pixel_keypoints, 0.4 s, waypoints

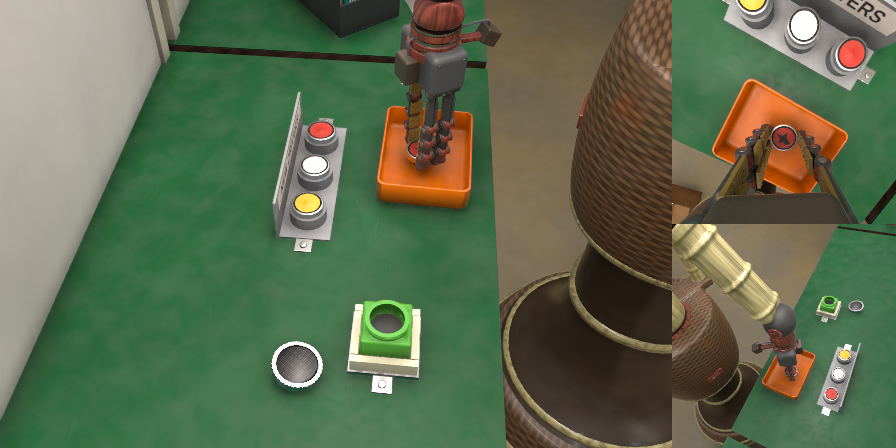R 125 -118 1020, 0 65 76, -40 -69 60, 43. Camera 738, -1 -65 -76

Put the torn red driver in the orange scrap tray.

R592279501598404497572355505
